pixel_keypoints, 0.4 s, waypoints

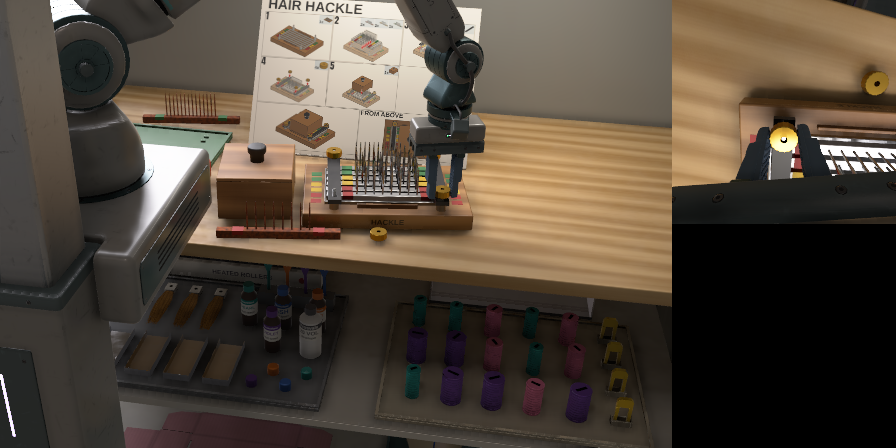R 173 -56 1422, -2 87 50, -99 6 -14, 26. Base. Camera 716, 2 -87 -49

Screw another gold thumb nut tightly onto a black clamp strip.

R609346500608451493599444506 B500500500
